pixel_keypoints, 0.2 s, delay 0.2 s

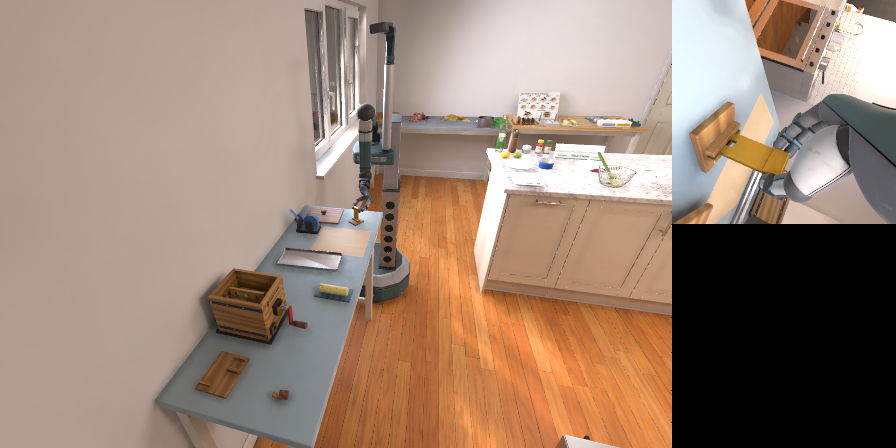R 119 -86 1756, -65 73 -22, 65 38 -66, 31, tips 15 22 124, 21 68 125, 4 68 125. Base. Camera 908, -4 -86 -51

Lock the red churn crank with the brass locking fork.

R534452499518473495522476502t501515497i500492498m500496499 B500500500
